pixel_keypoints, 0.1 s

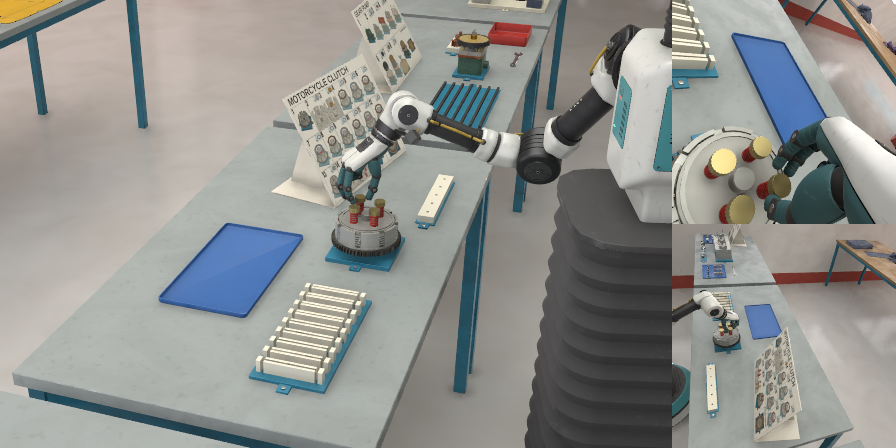R 55 -63 2101, -1 88 48, -95 15 -29, 26, tips 15 26 124, 23 67 125, 6 67 125, -10 39 62, -21 40 56. Base. Camera 1054, 1 -88 -47

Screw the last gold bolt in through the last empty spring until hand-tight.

R524384501529452504517461496t500500500i500500500m501500500r500500501l500499503 B500500500
